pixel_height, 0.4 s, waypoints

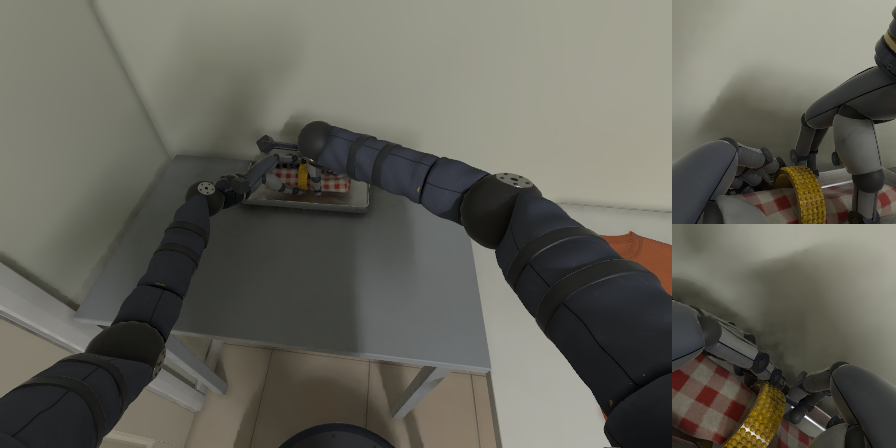R -39 558 567, -2 100 0, 9 0 100, 56, tips 15 11 124, 24 82 126, 6 82 125, -9 40 66, -22 39 59. L -87 557 561, 76 63 16, -15 40 -90, 50, tips 21 -25 127, 25 -95 127, 2 -85 129, -13 -91 121, -28 -92 108. Base. Camera 583, 0 79 62, 100 0 0

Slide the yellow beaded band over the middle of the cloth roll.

R319178031500500500501t500500500i499500500m499501500l500500500 L298181026500500500485t500480496i499511501m501507499r500499500l500498500 B500500500
